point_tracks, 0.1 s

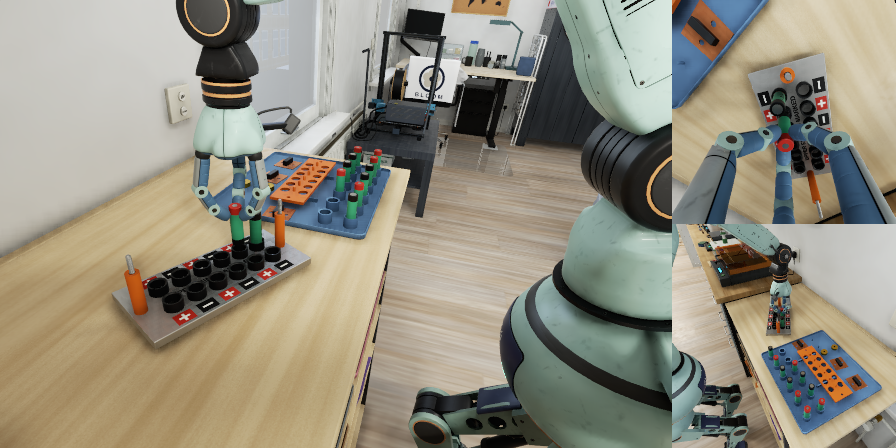R -144 -22 548, -6 87 49, 6 50 -87, 13, tips 0 -12 146, 12 8 146, -14 8 146. Base. Camera 353, 6 -87 -49
0: (229.0, 125.6, 0.489)
1: (237.3, 202.8, 0.562)
2: (233.5, 213.2, 0.534)
3: (0.000, -0.012, 0.146)
4: (0.012, 0.008, 0.146)
5: (-0.014, 0.008, 0.146)
base: (0.000, 0.000, 0.000)

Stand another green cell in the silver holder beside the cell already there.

0: (230.3, 126.6, 0.492)
1: (237.0, 205.8, 0.559)
2: (234.7, 212.1, 0.541)
3: (0.000, -0.002, 0.140)
4: (-0.002, -0.001, 0.137)
5: (0.001, -0.001, 0.137)
